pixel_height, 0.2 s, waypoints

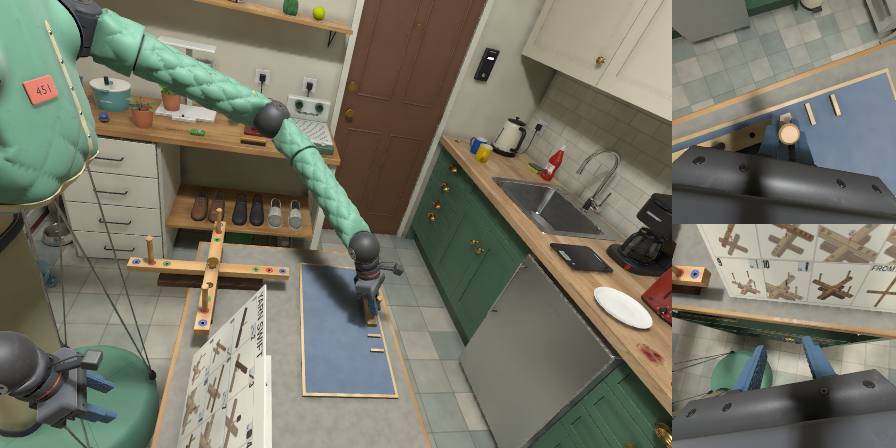R -272 735 371, 47 85 25, 48 0 -88, 50. L 293 805 759, 39 90 -19, -43 0 -90, 13. Camera 872, 12 57 82, 98 -21 0

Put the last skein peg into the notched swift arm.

R105400136 L375307072500500500487
